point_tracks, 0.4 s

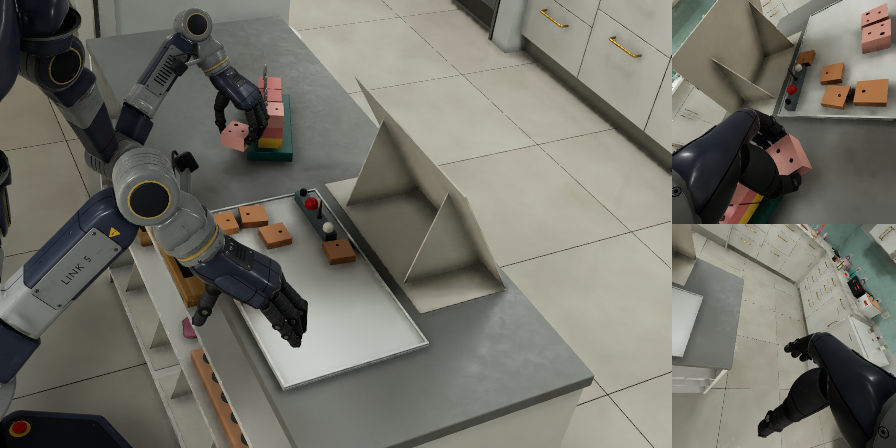R -108 119 1098, -9 77 63, 100 7 6, 96, tips 15 -12 123, 21 106 124, 4 106 125, -13 107 122, -28 104 102. L -206 -189 1865, -9 78 62, -91 -32 26, 47, tips 15 -16 124, 21 -78 125, 4 -78 125, -13 -78 122, -28 -74 109. Base. Camera 1151, 9 -77 -63
0: (250.0, 245.9, 1.023)
1: (199.1, 316.7, 1.095)
2: (293.8, 323.2, 1.101)
3: (0.015, -0.012, 0.123)
4: (0.021, 0.106, 0.124)
5: (0.004, 0.106, 0.125)
6: (-0.013, 0.107, 0.122)
7: (-0.028, 0.104, 0.102)
10: (237.5, 81.9, 1.790)
11: (221.8, 127.6, 1.874)
12: (250.3, 136.9, 1.857)
13: (0.015, -0.016, 0.124)
14: (0.021, -0.078, 0.125)
15: (0.004, -0.078, 0.125)
16: (-0.013, -0.078, 0.122)
17: (-0.028, -0.074, 0.109)
base: (0.000, 0.000, 0.000)

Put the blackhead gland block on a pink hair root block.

0: (250.1, 246.0, 1.023)
1: (199.0, 316.7, 1.095)
2: (293.8, 323.3, 1.101)
10: (255.7, 42.3, 1.814)
11: (241.2, 91.7, 1.890)
12: (265.6, 95.5, 1.887)
13: (0.015, -0.033, 0.121)
14: (0.021, -0.068, 0.124)
15: (0.004, -0.073, 0.124)
16: (-0.013, -0.075, 0.121)
17: (-0.027, -0.074, 0.109)
